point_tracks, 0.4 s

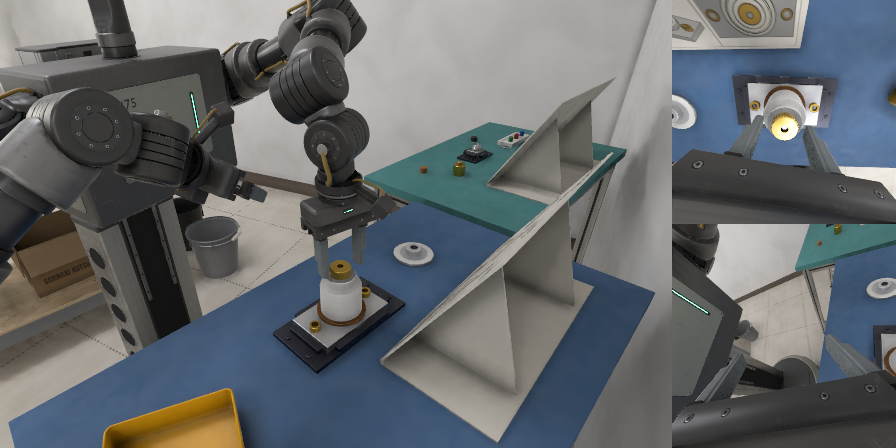R -179 -69 674, 16 8 98, 91 37 -18, 110. L 8 63 656, 3 86 50, -84 29 -45, 56. Base. Camera 510, -3 -86 -50
0: (191.4, 166.3, 0.556)
1: (195.3, 168.2, 0.686)
2: (262.2, 195.6, 0.662)
10: (338.1, 195.6, 0.596)
11: (320.1, 269.6, 0.639)
12: (358.9, 254.0, 0.673)
base: (0.000, 0.000, 0.000)

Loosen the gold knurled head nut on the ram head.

0: (191.1, 166.2, 0.556)
1: (195.0, 168.1, 0.686)
2: (262.0, 195.5, 0.662)
10: (337.6, 200.5, 0.599)
11: (330.4, 269.5, 0.652)
12: (348.6, 262.1, 0.668)
